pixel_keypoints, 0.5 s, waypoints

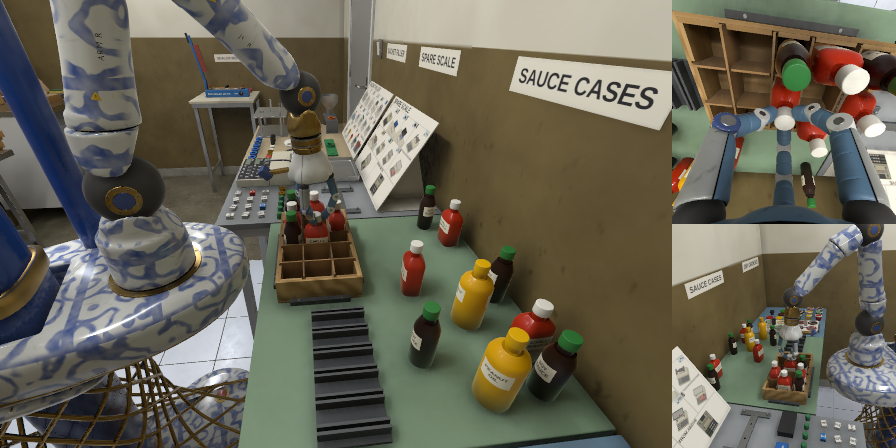R -44 -20 678, 7 84 54, 30 -54 79, 18, tips 0 -17 146, 16 9 146, -14 8 146. Base. Camera 465, 0 -85 -53

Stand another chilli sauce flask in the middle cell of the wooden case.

R473409501475493497482476504t500497500i504502500m497501500 B500500500
